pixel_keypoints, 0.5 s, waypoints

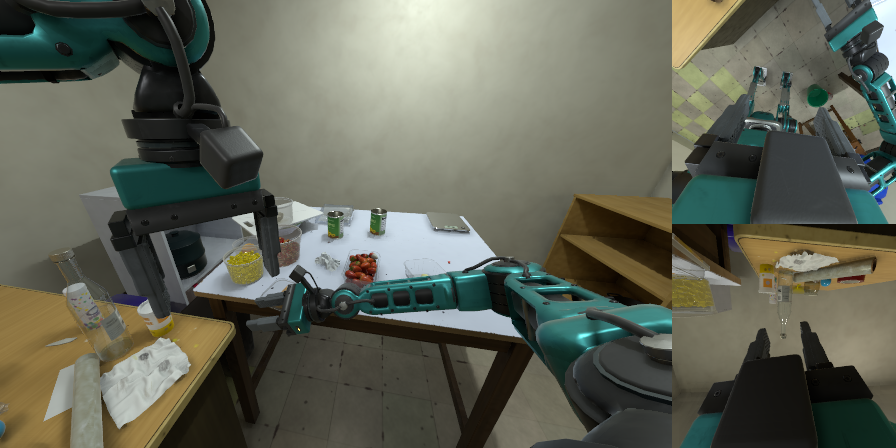R -175 202 505, -95 22 21, -4 60 -80, 46. L -120 57 235, 0 91 41, 82 -23 52, 94. Camera 481, 0 -91 -41

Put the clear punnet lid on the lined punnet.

R484656472445629518428631506 L356404500
